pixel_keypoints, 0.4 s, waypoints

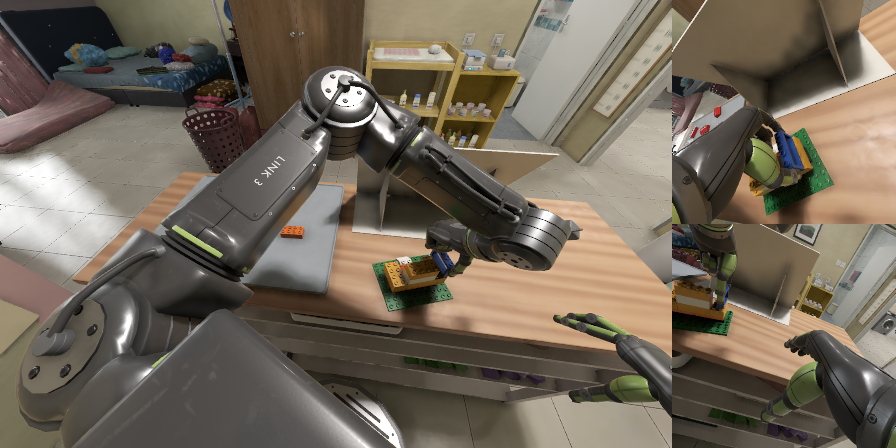R 405 228 386, -24 37 90, 24 -87 43, 96, tips 15 -12 123, 21 106 124, 4 106 125, -13 107 122, -28 104 102. L 242 75 502, 0 68 73, 19 72 -67, 39, tips 15 -9 124, 15 -81 125, 6 -45 62, -10 -43 56, -22 -42 51. Base. Head 33 47. Camera 510, 0 -68 -73

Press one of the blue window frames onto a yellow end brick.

R844717500739755500725642500 L628492508611559517601536497t502469495i503530494m500500500r500500500l500500500 B500500500
